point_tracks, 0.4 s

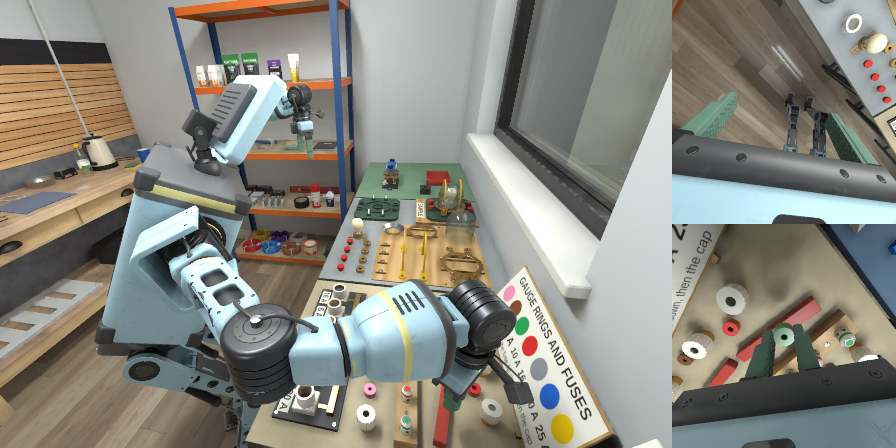R 212 309 539, 2 87 49, -76 33 -56, 24. L -120 -284 1197, 6 88 47, 37 42 -83, 110. Base. Camera 1461, -6 -88 -47
0: (466.9, 351.7, 0.481)
1: (460.4, 388.8, 0.551)
2: (447.2, 405.0, 0.526)
10: (301.3, 119.5, 1.140)
11: (309.6, 154.9, 1.143)
12: (300.1, 147.7, 1.251)
base: (0.000, 0.000, 0.000)

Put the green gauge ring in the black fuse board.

0: (421.8, 315.2, 0.541)
1: (414.1, 354.0, 0.609)
2: (408.6, 360.6, 0.597)
10: (301.4, 119.5, 1.141)
11: (309.7, 154.9, 1.143)
12: (300.1, 147.7, 1.251)
